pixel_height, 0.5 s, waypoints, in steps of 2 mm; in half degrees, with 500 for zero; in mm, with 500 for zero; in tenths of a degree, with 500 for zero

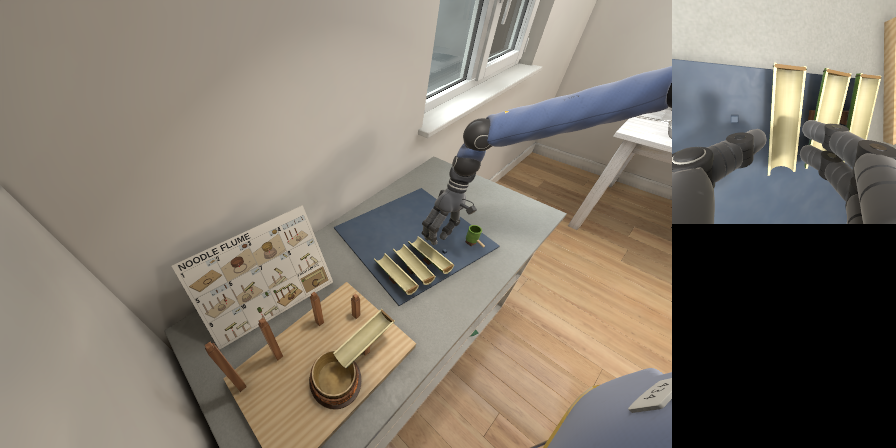R 304 774 722, -22 95 -23, -83 -31 -46, 39, tips 0 -31 177, 15 30 178, -15 30 178. Base. Camera 1678, -5 69 72, 100 7 0

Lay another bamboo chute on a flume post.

R437238443501500500501t500499500i500500500m500500500 B500500500
